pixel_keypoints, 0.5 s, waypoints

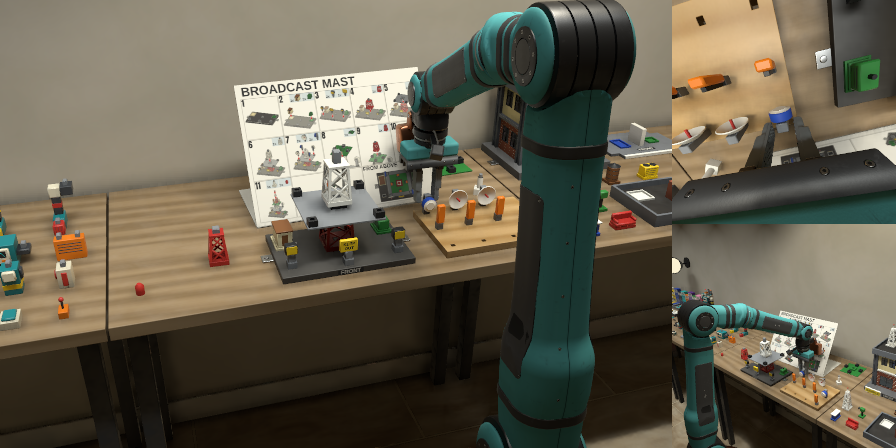R 190 -61 1465, 0 88 48, -96 13 -24, 28. Camera 707, 0 -88 -48

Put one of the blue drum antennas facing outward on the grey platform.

R592380502
